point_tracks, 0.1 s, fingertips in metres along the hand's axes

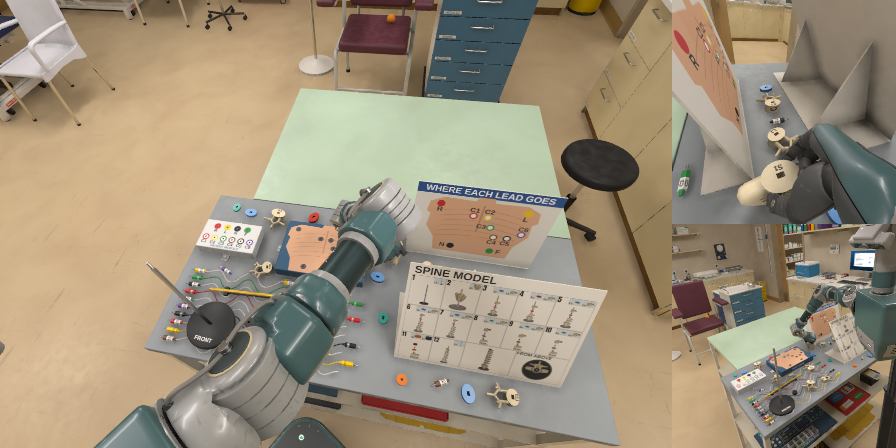R 185 71 1040, 40 21 89, 67 59 -45, 23, tips 14 20 124, 14 72 125, 6 45 63, -10 43 56, -22 41 51. Base. Camera 969, -5 -58 -82
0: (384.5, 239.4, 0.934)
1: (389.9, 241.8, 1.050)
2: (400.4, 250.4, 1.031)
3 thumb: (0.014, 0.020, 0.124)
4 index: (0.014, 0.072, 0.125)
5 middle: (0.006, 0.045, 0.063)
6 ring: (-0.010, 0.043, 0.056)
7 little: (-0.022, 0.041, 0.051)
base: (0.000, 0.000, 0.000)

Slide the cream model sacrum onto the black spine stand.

0: (384.6, 237.0, 0.923)
1: (391.9, 241.1, 1.036)
2: (398.8, 246.8, 1.023)
3 thumb: (0.016, 0.043, 0.119)
4 index: (0.017, 0.051, 0.119)
7 little: (-0.021, 0.041, 0.052)
base: (0.000, 0.000, -0.001)
